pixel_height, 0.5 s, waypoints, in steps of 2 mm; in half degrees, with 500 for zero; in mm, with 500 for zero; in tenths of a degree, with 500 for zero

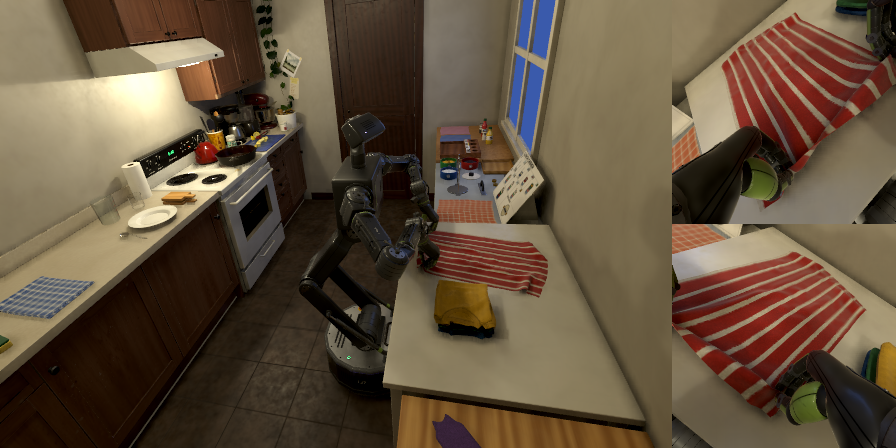R 276 932 1251, -28 93 24, 95 31 -10, 0, tips 16 45 122, 21 58 126, 4 54 123, -12 52 121, -28 53 109. L 336 945 1510, -31 95 0, -84 -27 48, 0, tips 15 -43 123, 21 -55 126, 4 -53 125, -13 -48 122, -28 -51 109. Base. Camera 1795, -6 49 87, 99 11 0

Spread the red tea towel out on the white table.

R423260432t501512495i499488496m500499499l500500500 L424230425502515494521t500514502i500490499m500489500r500485500l500485500 B500500500
